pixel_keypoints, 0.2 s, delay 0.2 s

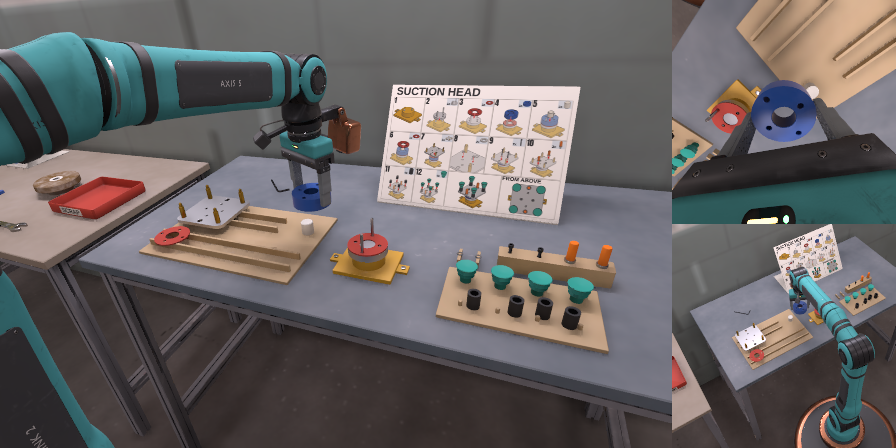R -50 -63 825, 7 86 51, -65 -34 67, 79. Camera 1315, -8 -86 -51

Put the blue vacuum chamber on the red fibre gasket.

R520373409541475416508454414
